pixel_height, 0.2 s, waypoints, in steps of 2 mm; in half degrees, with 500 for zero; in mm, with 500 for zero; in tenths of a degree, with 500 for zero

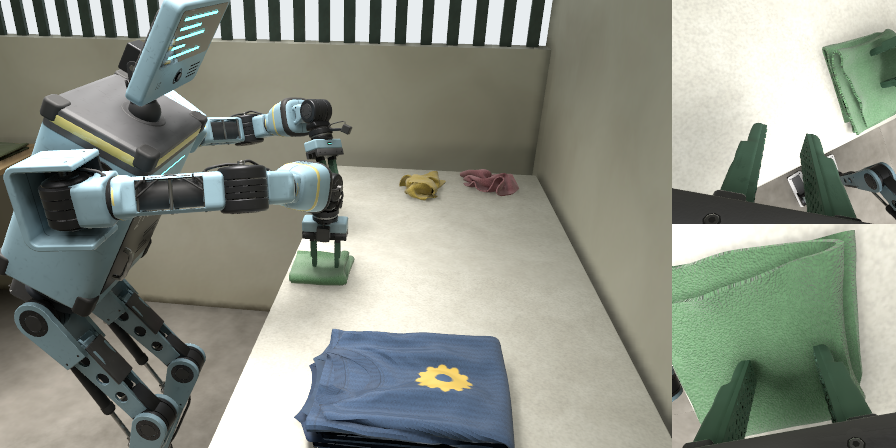R -23 704 1318, 1 100 0, 99 -1 -13, 46. L -11 574 1559, 21 88 -43, -65 -20 -73, 28. Base. Camera 1540, 0 41 91, 100 0 0

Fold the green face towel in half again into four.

R325261417 L330181483499499501500 B500500500
